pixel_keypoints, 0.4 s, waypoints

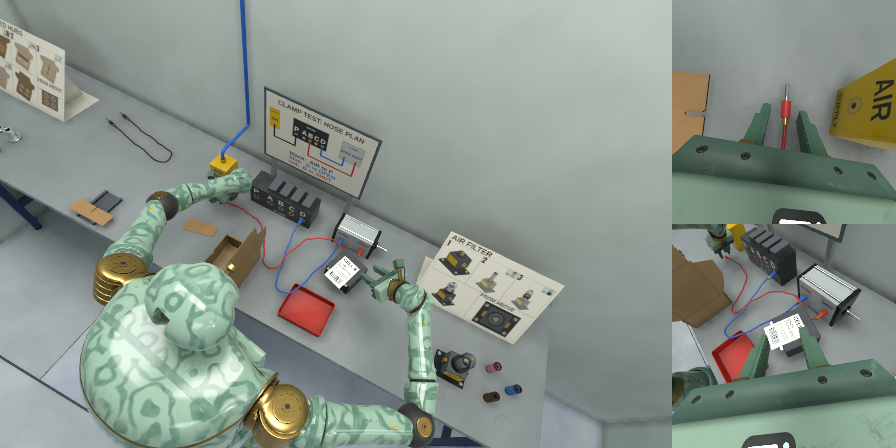R 110 157 1089, -52 -26 81, 83 -39 40, 42. L -492 -113 1384, -69 21 69, 34 -74 58, 37. Base. Camera 2064, 17 -54 -83

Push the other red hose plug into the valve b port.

R558594500 L392449514382453513375468514 B500500500
